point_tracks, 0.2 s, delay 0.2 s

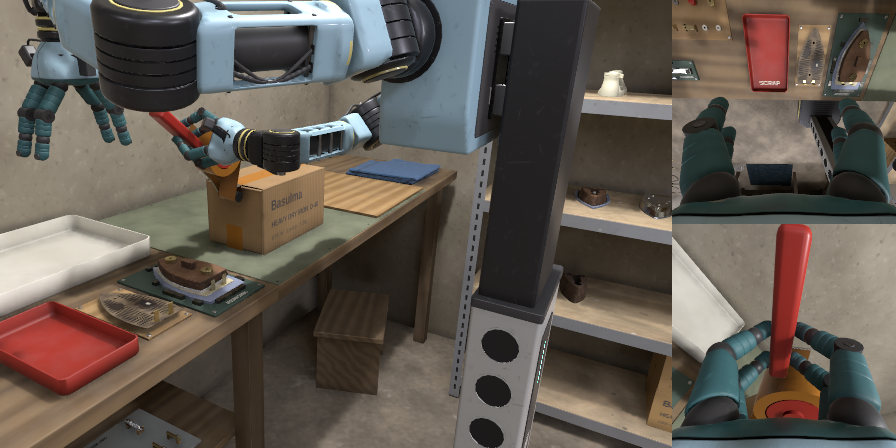R -289 -171 1006, -88 -19 44, 28 -95 16, 15, tips 20 -16 130, 19 15 129, -19 11 128, -19 -21 130. L -365 -117 727, -3 94 33, 48 -28 83, 112, tips 19 65 131, 19 -66 131, -19 -65 131, -19 66 131. Base. Camera 472, 3 -94 -33
0: (235.6, 142.5, 0.953)
1: (184.1, 143.6, 1.004)
2: (189.9, 127.1, 1.009)
3: (0.020, -0.016, 0.130)
4: (0.019, 0.015, 0.129)
5: (-0.019, 0.011, 0.128)
6: (-0.019, -0.021, 0.130)
10: (64.3, 51.0, 0.687)
11: (115.5, 134.2, 0.782)
12: (31.3, 147.7, 0.672)
13: (0.019, 0.065, 0.131)
14: (0.019, -0.066, 0.131)
15: (-0.019, -0.065, 0.131)
16: (-0.019, 0.066, 0.131)
base: (0.000, 0.000, 0.000)

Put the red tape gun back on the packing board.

0: (236.8, 157.2, 0.965)
1: (187.3, 154.1, 1.017)
2: (190.4, 144.5, 1.020)
3: (0.020, 0.007, 0.118)
4: (0.018, -0.021, 0.106)
5: (-0.020, -0.017, 0.109)
6: (-0.020, 0.020, 0.106)
10: (64.8, 50.8, 0.688)
11: (115.9, 134.1, 0.782)
12: (31.8, 147.5, 0.673)
13: (0.019, 0.066, 0.131)
15: (-0.019, -0.066, 0.131)
16: (-0.019, 0.065, 0.132)
